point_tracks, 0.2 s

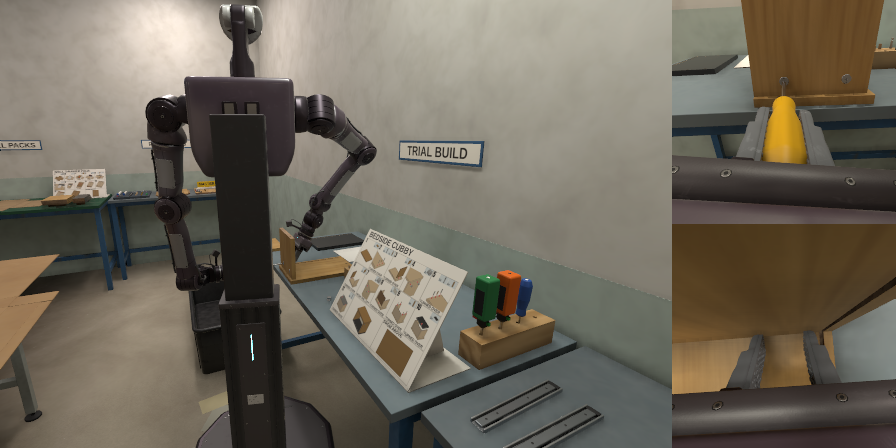R -195 162 1468, -48 88 1, -39 -22 89, 36. L -337 182 1408, 91 -9 40, 41 35 -84, 27. Base. Camera 556, 0 -97 -24
0: (302.8, 236.1, 1.467)
1: (291.3, 262.9, 1.443)
2: (287.7, 258.7, 1.493)
10: (222.6, 271.7, 1.360)
11: (254.2, 270.0, 1.389)
12: (251.9, 264.8, 1.428)
base: (0.000, 0.000, 0.000)

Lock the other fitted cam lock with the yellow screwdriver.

0: (301.0, 236.4, 1.463)
1: (288.9, 263.0, 1.437)
2: (285.2, 258.8, 1.487)
10: (225.3, 271.1, 1.364)
11: (256.1, 267.8, 1.403)
12: (255.1, 265.6, 1.420)
